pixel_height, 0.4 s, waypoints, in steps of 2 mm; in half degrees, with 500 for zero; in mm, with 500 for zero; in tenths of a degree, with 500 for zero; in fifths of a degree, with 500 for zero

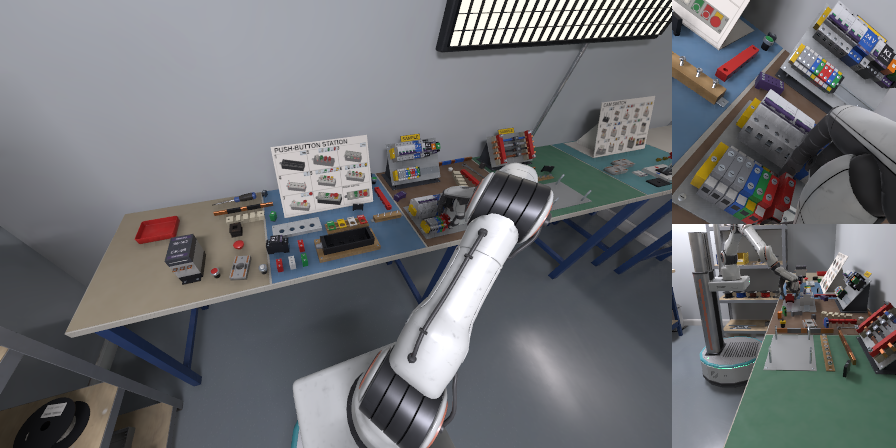R 455 688 718, -1 100 -1, -26 0 97, 31, tips 21 31 176, 22 102 178, 9 64 90, -14 61 80, -31 59 73. Base. Head -19 45. Camera 1588, 0 71 71, 100 0 0

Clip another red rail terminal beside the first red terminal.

R443220443500500500485t502525494i503474494m500499500r499501499l500501500 B500500500 E501500
